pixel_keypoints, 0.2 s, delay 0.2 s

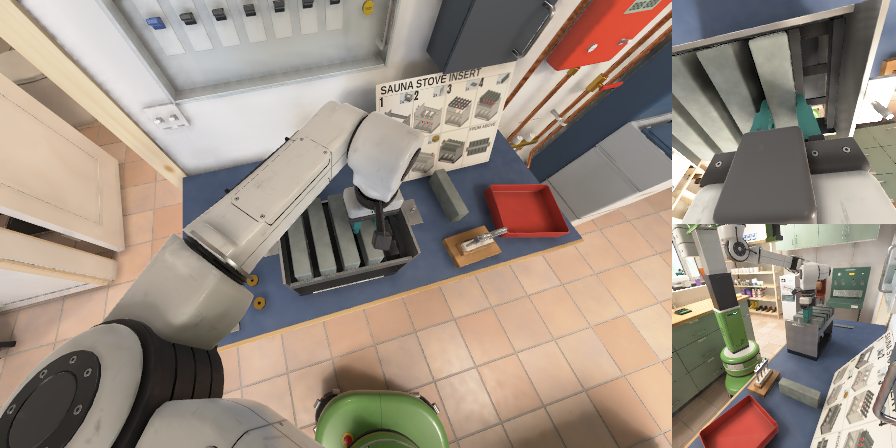R 64 -1 492, -1 41 91, 97 -21 10, 34. Camera 649, 0 -41 -91

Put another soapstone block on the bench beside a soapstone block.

R537447459519496469537490467
